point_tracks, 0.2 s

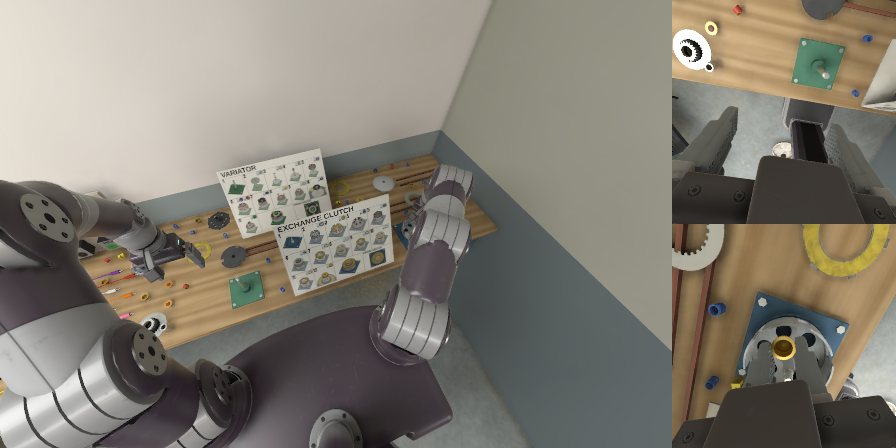R 362 -19 1013, 9 46 88, 76 54 -36, 24. L -419 119 642, 0 57 82, 94 -28 19, 94. Base. Camera 1754, 0 -57 -82
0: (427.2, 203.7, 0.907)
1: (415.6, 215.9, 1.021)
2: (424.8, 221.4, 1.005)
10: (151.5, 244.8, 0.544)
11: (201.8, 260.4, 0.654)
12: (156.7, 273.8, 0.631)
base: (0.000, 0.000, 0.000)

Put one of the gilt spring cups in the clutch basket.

0: (425.8, 205.4, 0.916)
1: (415.8, 218.1, 1.028)
2: (422.6, 222.1, 1.016)
10: (151.4, 244.8, 0.544)
11: (201.8, 260.4, 0.653)
12: (156.7, 273.8, 0.631)
